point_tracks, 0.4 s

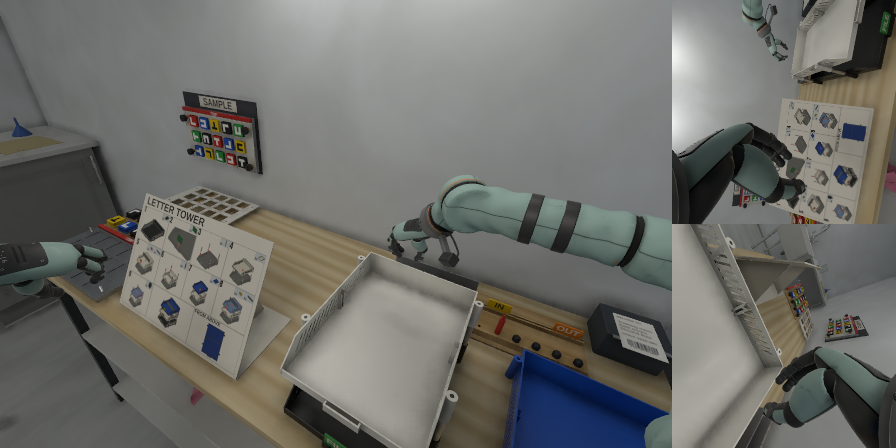R 154 65 644, 21 64 74, -85 -26 47, 25, tips 13 20 104, 18 58 105, 3 58 105. L -353 80 409, -31 47 83, -74 42 -52, 28, tips 12 -19 105, 18 -60 106, 3 -60 105. Base. Head -26 26. Camera 616, 4 -86 -51
0: (405.0, 216.7, 0.556)
1: (417.6, 257.1, 0.633)
2: (397.2, 250.5, 0.655)
3: (0.013, 0.020, 0.104)
4: (0.018, 0.058, 0.105)
5: (0.003, 0.058, 0.105)
10: (26.7, 246.7, 0.310)
11: (51.8, 292.1, 0.397)
12: (93.9, 273.5, 0.422)
13: (0.012, -0.019, 0.105)
14: (0.018, -0.060, 0.106)
15: (0.003, -0.060, 0.105)
base: (0.000, 0.000, 0.000)
head: (-0.457, 0.461)

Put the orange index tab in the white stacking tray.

0: (440.7, 217.0, 0.599)
1: (450.2, 261.4, 0.661)
2: (432.0, 252.3, 0.691)
3: (0.013, 0.020, 0.105)
10: (26.7, 246.7, 0.310)
11: (51.7, 292.1, 0.397)
12: (94.1, 273.4, 0.422)
13: (0.013, -0.020, 0.105)
14: (0.017, -0.060, 0.105)
